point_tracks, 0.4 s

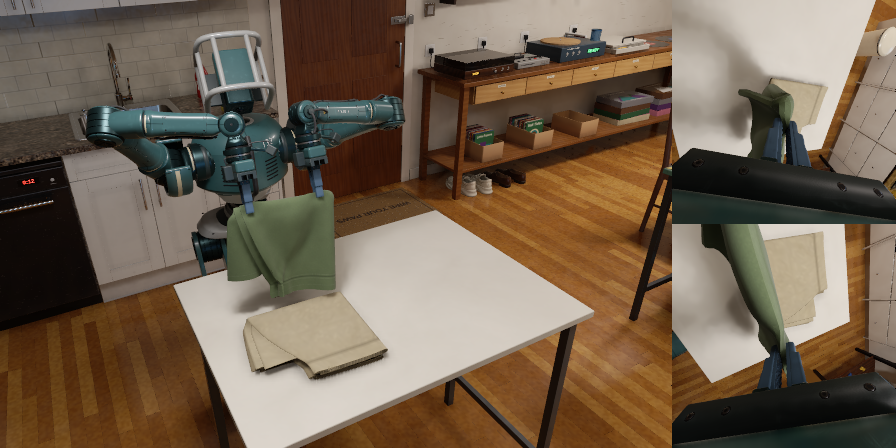R -219 -39 1355, 16 97 17, 38 10 -92, 8. L -47 -83 1428, 18 97 17, 36 9 -93, 7. Base. Camera 1722, -3 -88 -47
0: (238.3, 159.9, 1.334)
1: (246.3, 207.0, 1.368)
2: (248.8, 207.8, 1.342)
10: (308.6, 146.4, 1.408)
11: (319.0, 191.7, 1.416)
12: (315.6, 191.3, 1.441)
base: (0.000, 0.000, 0.000)

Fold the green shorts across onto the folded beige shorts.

0: (238.1, 159.6, 1.334)
1: (246.2, 206.8, 1.367)
2: (248.6, 207.5, 1.343)
10: (308.4, 146.2, 1.408)
11: (318.7, 191.4, 1.417)
12: (315.6, 191.1, 1.440)
